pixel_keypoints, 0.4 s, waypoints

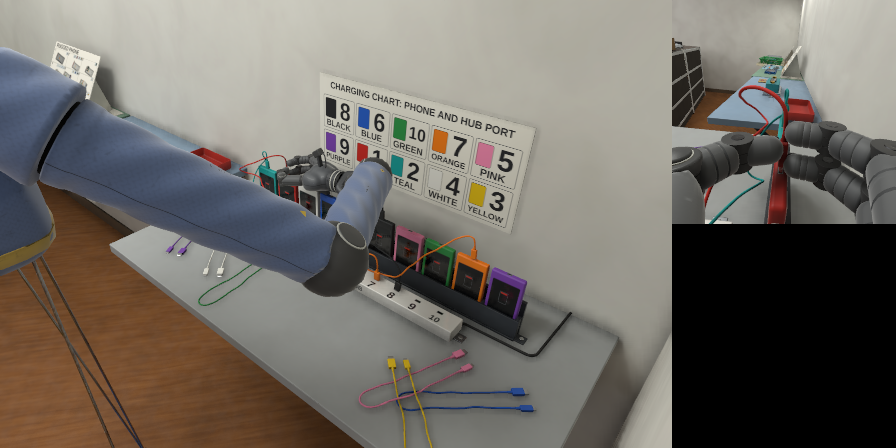R -141 -157 1403, -76 -24 61, 64 -44 63, 0, tips 0 -12 158, 15 10 159, -15 11 160. Base. Camera 1661, 1 -84 -54

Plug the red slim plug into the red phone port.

R480433504448421505451420502t500520486i500483490m500482489
